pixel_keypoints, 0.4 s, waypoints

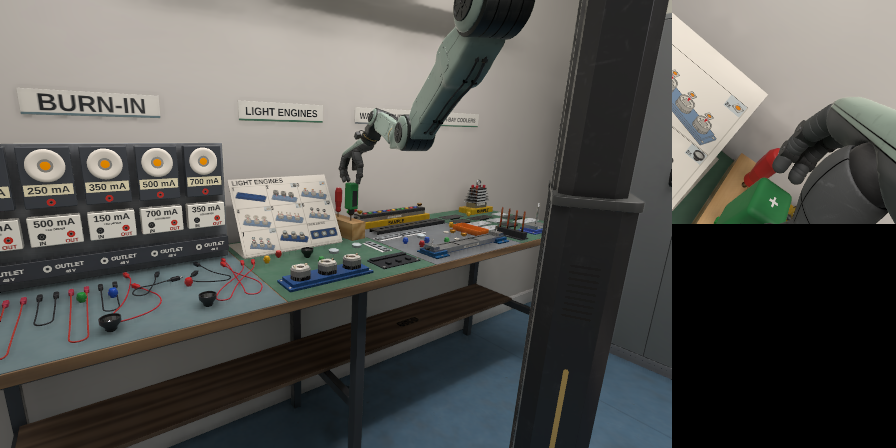R 64 -182 1526, -2 97 24, -62 -20 76, 51, tips 19 21 149, 30 92 150, 8 91 150, -13 49 79. Base. Camera 1233, 2 -97 -24

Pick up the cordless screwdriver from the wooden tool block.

R515421514519467517509463511t500500500i500499500r500500500 B500500500
